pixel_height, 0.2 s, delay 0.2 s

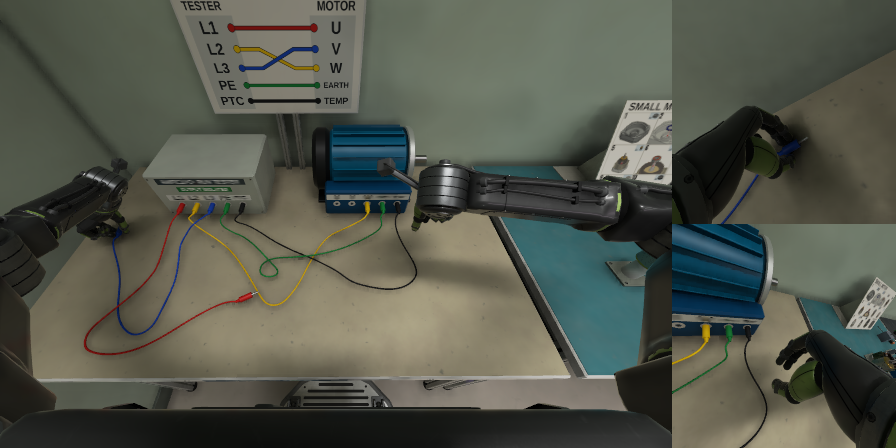R 195 442 356, -6 100 5, 62 0 78, 21, tips 15 28 124, 24 65 125, 6 65 125, -10 40 66, -21 39 60. L -636 570 424, -4 100 7, 99 3 15, 21, tips 15 -29 124, 24 -65 125, 6 -65 125, -10 -40 66, -22 -39 59. Base. Head 0 52. Camera 585, 0 79 62, 100 0 0

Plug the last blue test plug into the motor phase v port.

R419220143500500500500t500500500i500500500m500500500r500500500l500501500 L117230014500500500490t501495500i500505500m500505500r500500500l500500500 B500500500
